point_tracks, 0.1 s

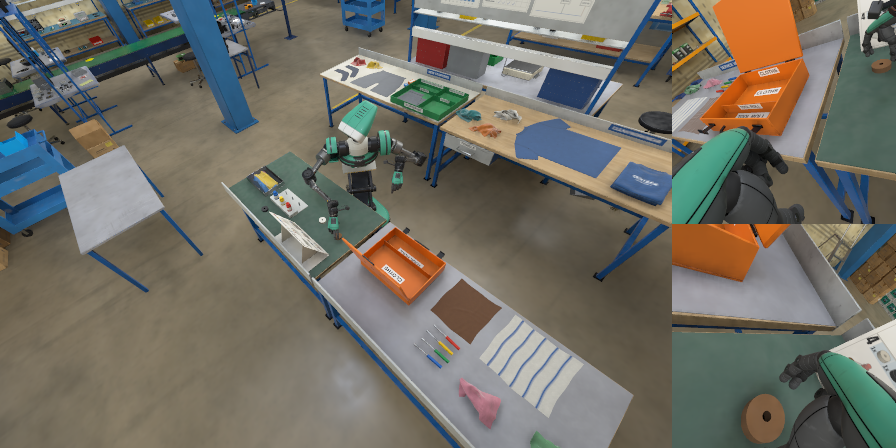R 9 64 2015, 12 62 78, -6 79 -61, 74, tips 15 2 124, 24 92 125, 7 91 125, -10 41 66, -21 39 59. L 410 -249 2038, -7 68 73, 14 -72 68, 23, tips 15 -21 124, 15 -73 125, 6 -43 74, -10 -40 66, -21 -39 60. Base. Camera 1656, -12 -62 -78
0: (334.3, 221.6, 1.922)
1: (336.7, 226.7, 2.044)
2: (335.9, 237.3, 1.986)
3: (0.015, 0.002, 0.124)
4: (0.024, 0.092, 0.125)
5: (0.007, 0.091, 0.125)
6: (-0.010, 0.041, 0.066)
7: (-0.021, 0.039, 0.059)
10: (395.1, 175.6, 1.950)
11: (391.4, 186.9, 2.052)
12: (391.3, 190.6, 2.024)
13: (0.015, -0.021, 0.124)
14: (0.015, -0.073, 0.125)
15: (0.006, -0.043, 0.074)
16: (-0.010, -0.040, 0.066)
17: (-0.021, -0.039, 0.060)
base: (0.000, 0.000, 0.000)

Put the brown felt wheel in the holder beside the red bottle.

0: (334.3, 222.1, 1.927)
1: (336.7, 227.2, 2.050)
2: (335.9, 237.8, 1.991)
5: (0.007, 0.092, 0.125)
7: (-0.021, 0.039, 0.060)
10: (395.1, 175.6, 1.950)
11: (391.4, 186.9, 2.053)
12: (391.3, 190.6, 2.024)
13: (0.015, -0.020, 0.124)
16: (-0.010, -0.040, 0.065)
17: (-0.021, -0.039, 0.059)
